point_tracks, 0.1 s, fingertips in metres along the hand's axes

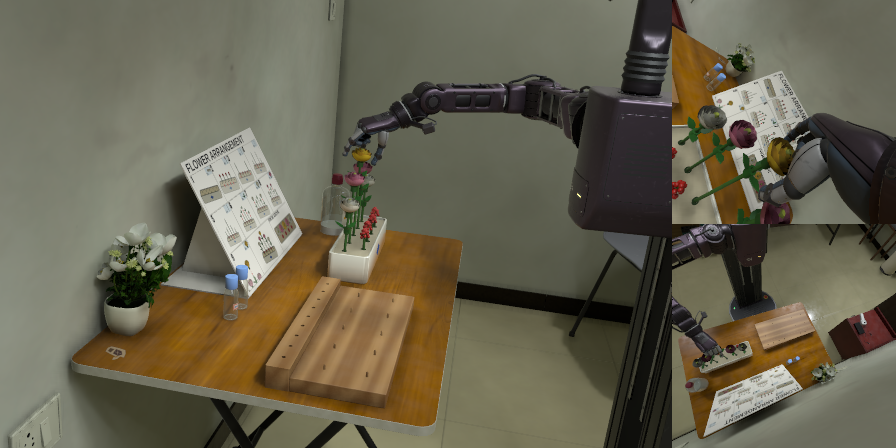R 55 -154 1644, -40 83 38, -88 -23 -42, 42, tips 13 2 105, 13 77 105, 6 37 62, -8 33 55, -18 33 50. Base. Camera 616, 7 -95 -31
0: (382.0, 108.3, 1.599)
1: (371.0, 159.1, 1.657)
2: (347.5, 151.6, 1.631)
3 thumb: (0.013, 0.002, 0.105)
4 index: (0.013, 0.077, 0.105)
5 middle: (0.006, 0.037, 0.062)
6 ring: (-0.008, 0.033, 0.055)
7 little: (-0.018, 0.033, 0.050)
base: (0.000, 0.000, 0.000)

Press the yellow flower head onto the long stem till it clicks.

0: (379.7, 108.3, 1.605)
1: (368.9, 158.9, 1.664)
2: (345.5, 151.5, 1.638)
3 thumb: (0.013, 0.001, 0.105)
5 middle: (0.005, 0.037, 0.064)
7 little: (-0.018, 0.033, 0.049)
base: (0.000, 0.000, -0.001)
